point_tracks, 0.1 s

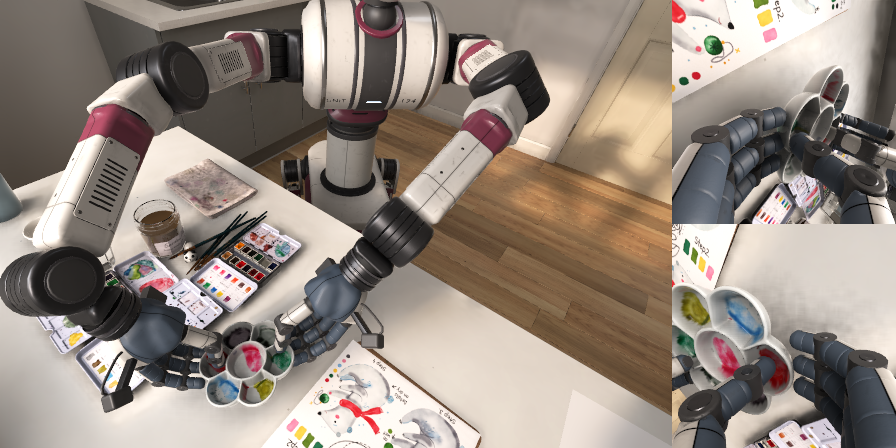R -191 205 527, 45 62 65, -89 39 25, 14, tips 0 -16 145, 23 14 146, 0 15 147, -23 15 146. L -69 179 534, -64 72 26, -62 -30 -73, 2, tips 0 14 144, 23 -7 146, 0 -6 146, -23 -8 146. Camera 567, 5 -73 -68
0: (139.8, 327.2, 0.449)
1: (214.4, 358.6, 0.523)
2: (196.2, 365.2, 0.531)
3: (0.000, -0.016, 0.145)
4: (0.023, 0.014, 0.146)
5: (0.000, 0.015, 0.147)
6: (-0.023, 0.015, 0.146)
10: (341.1, 288.6, 0.503)
11: (283.7, 342.4, 0.526)
12: (294.2, 343.2, 0.542)
13: (0.000, 0.014, 0.144)
14: (0.023, -0.007, 0.146)
15: (0.000, -0.006, 0.146)
16: (-0.023, -0.008, 0.146)

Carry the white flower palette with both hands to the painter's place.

0: (139.6, 327.2, 0.449)
1: (213.7, 358.9, 0.523)
2: (196.6, 365.2, 0.531)
3: (0.000, -0.014, 0.145)
4: (0.023, 0.012, 0.146)
5: (0.000, 0.012, 0.147)
6: (-0.023, 0.013, 0.146)
10: (341.6, 288.3, 0.503)
11: (284.4, 342.0, 0.527)
12: (294.0, 342.8, 0.541)
13: (0.000, -0.003, 0.136)
14: (0.023, 0.000, 0.143)
15: (0.000, -0.001, 0.145)
16: (-0.023, 0.002, 0.142)
